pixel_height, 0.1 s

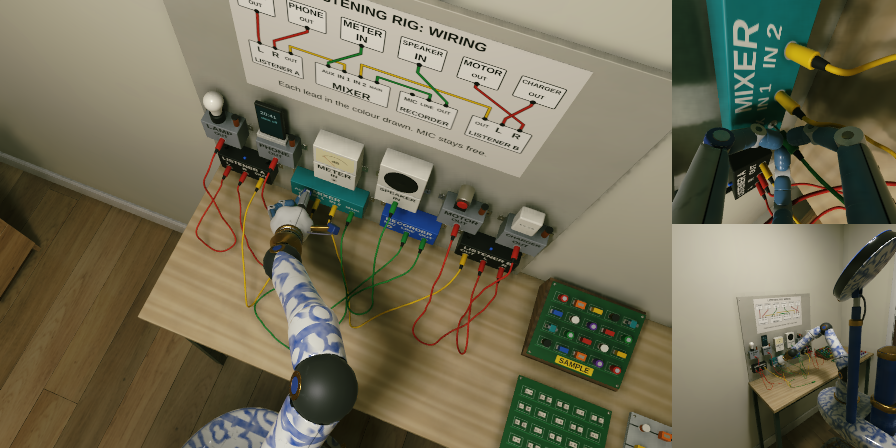R -74 1172 529, 6 62 78, -49 70 -52, 8, tips 0 -10 132, 12 5 134, -12 5 134. Base. Camera 1282, 1 93 38, 100 -1 0

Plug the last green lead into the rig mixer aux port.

R297201109500500500498t500499501i497501498m503501498
